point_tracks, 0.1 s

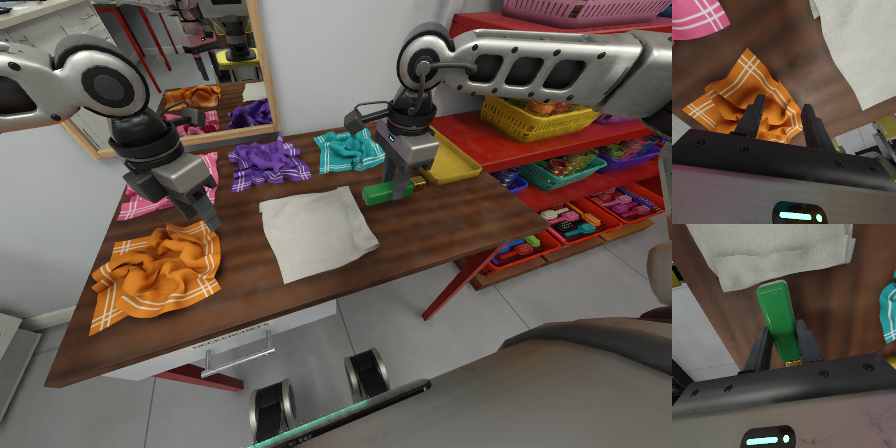R 110 -73 438, 0 64 77, -32 -73 61, 32. L -231 -12 383, 0 64 77, 89 35 -28, 48. Base. Head -17 50. Camera 1099, 0 -64 -77
0: (405.9, 126.1, 0.346)
1: (397.7, 194.3, 0.423)
2: (385.2, 177.7, 0.454)
10: (157.3, 154.6, 0.291)
11: (214.6, 222.8, 0.373)
12: (185.8, 209.4, 0.393)
base: (0.000, 0.000, 0.000)
head: (-0.300, 0.876)

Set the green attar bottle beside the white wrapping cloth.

0: (383.7, 127.4, 0.339)
1: (378.5, 196.0, 0.417)
2: (367.8, 179.9, 0.446)
10: (149.5, 164.3, 0.277)
11: (212.8, 230.7, 0.363)
12: (178.9, 220.4, 0.376)
